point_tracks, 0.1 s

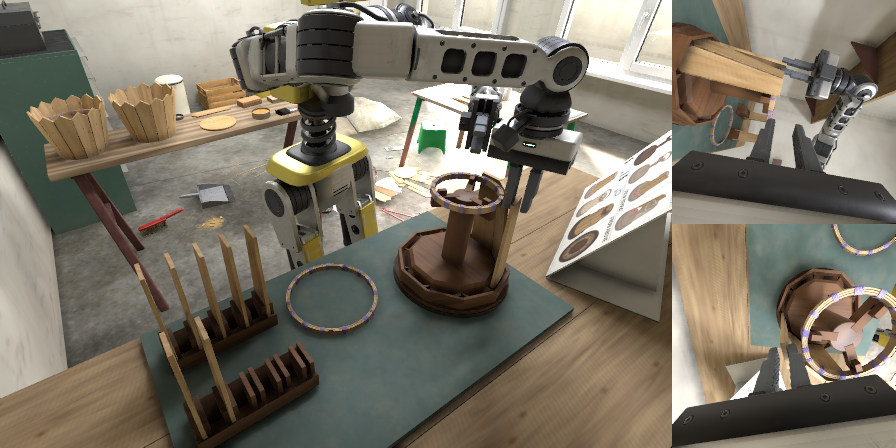R 291 -35 630, 4 82 57, -78 -33 53, 14. L 283 -166 785, -35 56 -75, -1 -81 -59, 26. Base. Camera 568, -1 -81 -59
0: (535.9, 129.0, 0.561)
1: (528.3, 204.0, 0.621)
2: (506.5, 197.7, 0.639)
10: (481.2, 118.0, 0.876)
11: (479.1, 128.6, 0.772)
12: (474.5, 150.0, 0.799)
base: (0.000, 0.000, 0.000)

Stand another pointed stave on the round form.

0: (533.5, 122.6, 0.560)
1: (526.1, 198.5, 0.619)
2: (504.3, 192.3, 0.637)
10: (481.2, 118.2, 0.876)
11: (479.2, 128.7, 0.772)
12: (474.6, 150.1, 0.799)
